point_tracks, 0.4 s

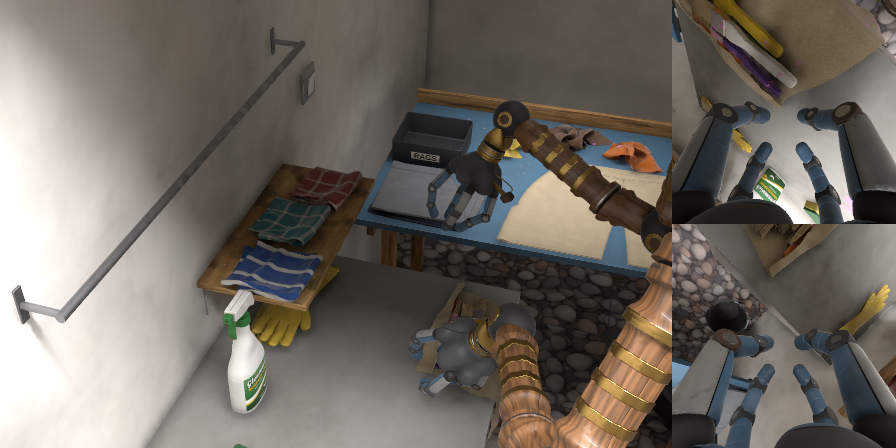R 268 -13 1979, -44 78 44, -87 -49 1, 48, tips 0 -33 179, 34 0 179, 0 34 179, -34 0 179. L 201 287 1685, -37 39 84, 79 61 6, 59, tips 0 39 179, 40 0 179, 0 -40 179, -40 0 179. Base. Camera 2206, -1 -81 -59
0: (473.4, 176.7, 1.925)
1: (460.1, 224.5, 1.978)
2: (435.2, 210.5, 1.979)
3: (0.000, -0.033, 0.179)
4: (0.034, 0.000, 0.179)
5: (0.000, 0.034, 0.179)
6: (-0.034, 0.000, 0.179)
10: (464.1, 349.5, 1.584)
11: (449.8, 376.7, 1.688)
12: (419.0, 353.2, 1.682)
13: (0.000, 0.039, 0.179)
14: (0.040, 0.000, 0.179)
15: (0.000, -0.040, 0.179)
16: (-0.040, 0.000, 0.179)
base: (0.000, 0.000, 0.000)

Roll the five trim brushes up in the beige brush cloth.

0: (475.8, 185.1, 1.925)
1: (463.7, 232.6, 1.980)
2: (438.4, 219.8, 1.978)
3: (0.000, -0.034, 0.179)
4: (0.035, 0.000, 0.179)
10: (464.0, 349.6, 1.584)
11: (449.7, 376.8, 1.688)
12: (419.0, 353.3, 1.683)
13: (0.000, 0.040, 0.179)
14: (0.040, 0.000, 0.178)
15: (0.000, -0.040, 0.178)
16: (-0.040, 0.000, 0.178)
